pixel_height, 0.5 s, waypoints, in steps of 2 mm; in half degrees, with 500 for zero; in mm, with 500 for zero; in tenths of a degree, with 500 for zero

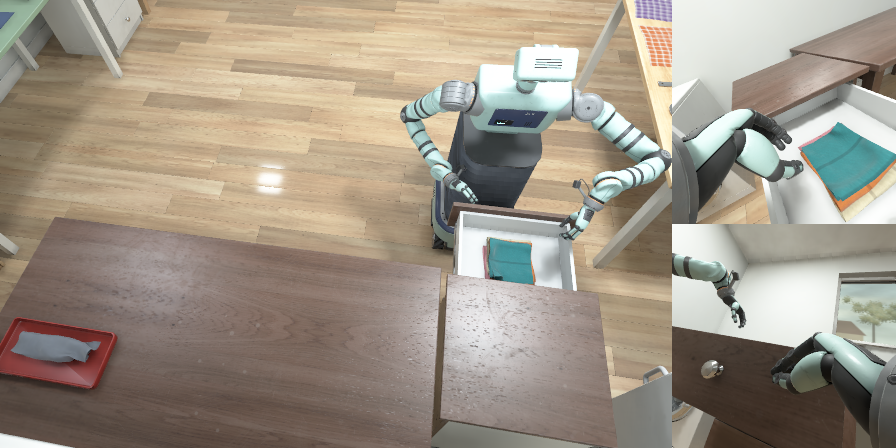R 492 1565 1062, 64 40 -66, -11 -80 -59, 0, tips 12 37 103, 19 44 106, 4 41 105. L 731 1417 829, -46 89 8, 17 0 98, 26, tips 13 -20 104, 18 -59 105, 3 -59 105. Base. Camera 2284, -4 85 52, 100 4 0

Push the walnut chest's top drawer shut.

R488208351484510510500t500501500i500499499m499500500 L562229433t500500500i500500500m500500500 B500500500
